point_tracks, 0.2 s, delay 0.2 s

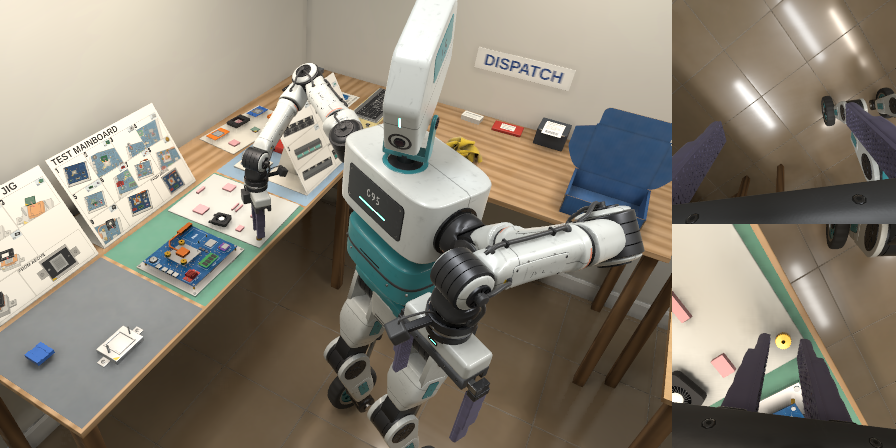R -238 19 1676, -5 77 64, 38 61 -70, 30. L 142 265 836, -5 77 64, -54 -56 63, 128. Base. Camera 1146, 5 -77 -64
0: (256.4, 198.3, 1.599)
1: (255.7, 224.3, 1.694)
2: (260.3, 234.2, 1.659)
10: (441.0, 346.8, 0.759)
11: (397.8, 360.4, 0.882)
12: (459.7, 433.8, 0.789)
base: (0.000, 0.000, 0.000)

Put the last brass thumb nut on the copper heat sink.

0: (256.3, 202.3, 1.609)
1: (255.6, 228.0, 1.703)
2: (260.1, 237.9, 1.669)
10: (440.9, 346.8, 0.759)
11: (397.7, 360.4, 0.882)
12: (459.7, 433.8, 0.789)
